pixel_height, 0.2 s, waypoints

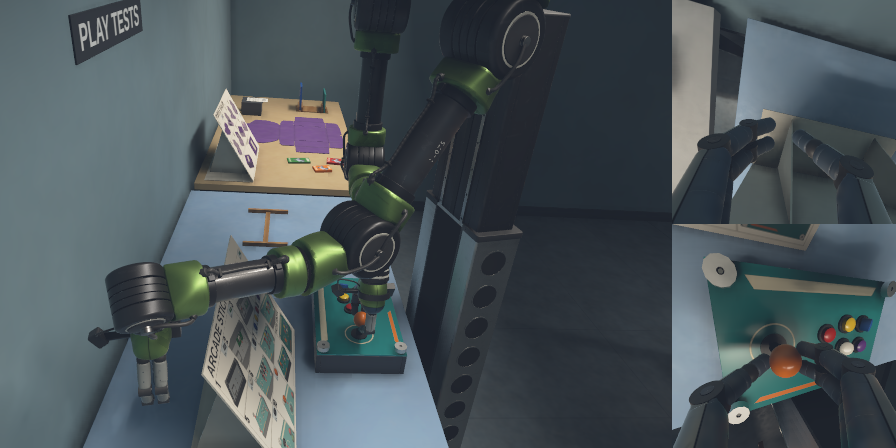R 119 715 927, -7 93 37, -17 -38 91, 27, tips 0 -22 145, 12 22 147, -12 22 146. L -232 629 607, 0 100 0, -23 0 97, 18, tips 0 18 145, 12 -17 146, -12 -17 146. Base. Camera 820, 4 46 89, 100 -8 0

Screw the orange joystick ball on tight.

R361318105500493500503t500498500i500502500m500503500 L157386191500500500499t500500500i500500500m500500500 B500500500
